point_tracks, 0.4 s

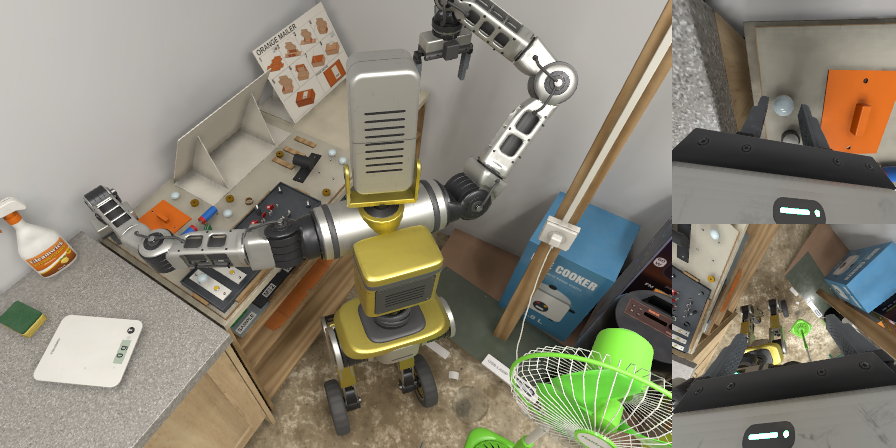R 258 -363 1099, 6 62 78, 96 -25 13, 110. L -646 36 1351, -9 49 87, 75 -54 38, 42. Base. Camera 1088, -6 -62 -78
0: (445.0, 31.9, 1.005)
1: (413.9, 83.3, 1.091)
2: (462.2, 72.7, 1.107)
10: (111.0, 215.1, 1.247)
11: (134.3, 229.2, 1.363)
12: (115.4, 240.3, 1.340)
base: (0.000, 0.000, 0.000)

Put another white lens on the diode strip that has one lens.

0: (445.1, 31.9, 1.005)
1: (413.9, 83.3, 1.090)
2: (462.3, 72.7, 1.107)
10: (113.9, 218.8, 1.260)
11: (136.8, 232.4, 1.376)
12: (118.1, 243.4, 1.353)
